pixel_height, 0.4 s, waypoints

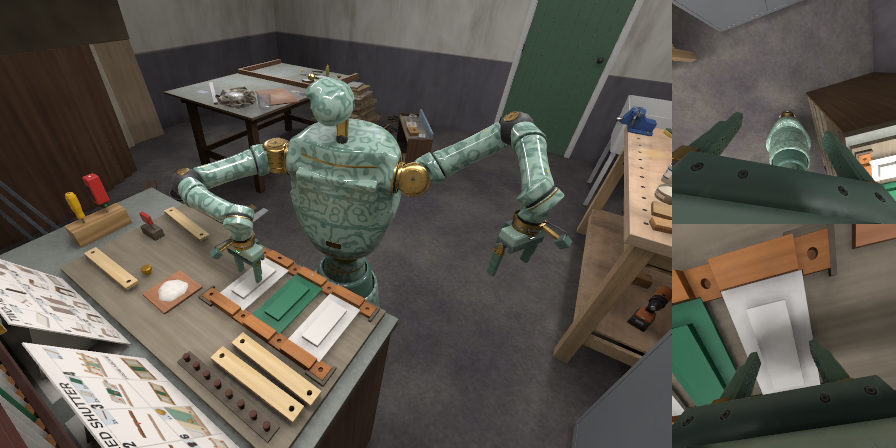R -260 759 738, 0 100 0, -82 0 58, 68. L 466 610 636, 0 100 0, -91 0 -42, 110. Base. Camera 827, 1 61 80, 100 -1 0

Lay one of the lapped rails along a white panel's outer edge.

R217265093500538499495 L508263218 B500500500
